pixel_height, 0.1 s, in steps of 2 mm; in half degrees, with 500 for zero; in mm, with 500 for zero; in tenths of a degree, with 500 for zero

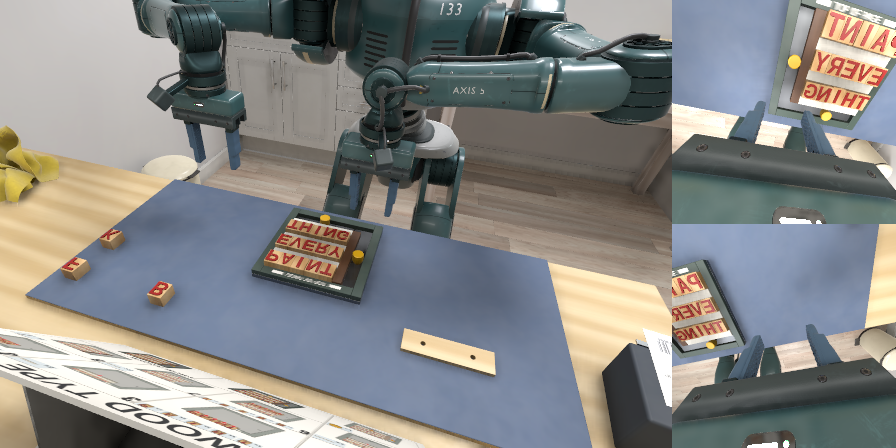R -200 318 588, -1 100 1, -96 -1 28, 60. L 80 364 525, 0 100 0, -96 0 29, 51. Base. Camera 1248, 3 61 79, 100 -5 0

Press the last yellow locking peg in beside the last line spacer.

R216157465500500500500 L404202455500500499509 B500500500
